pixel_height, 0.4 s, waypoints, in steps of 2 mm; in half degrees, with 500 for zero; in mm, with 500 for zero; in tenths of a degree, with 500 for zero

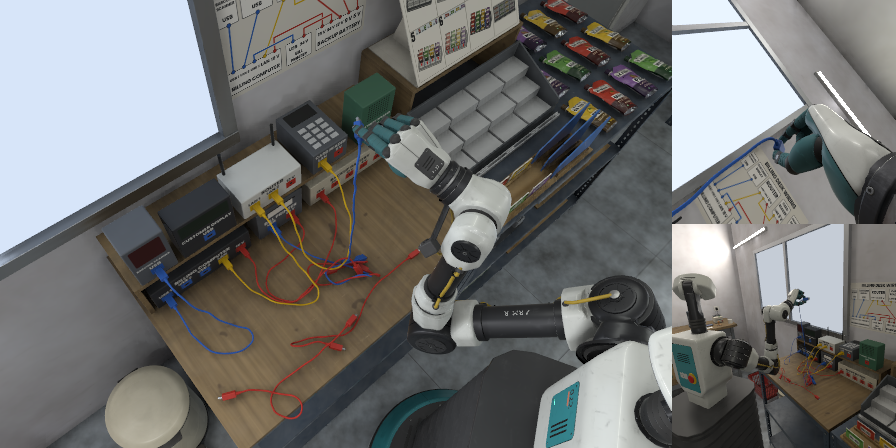R 71 607 523, -67 24 70, -48 -86 -17, 4, tips 16 33 124, 16 59 126, 7 45 63, -10 43 56, -22 42 51. Base. Camera 1967, 4 86 51, 100 -5 0

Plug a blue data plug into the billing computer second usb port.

R354138707505470517496t502521493i503481493m500500500r500500499l501499500 B500500500
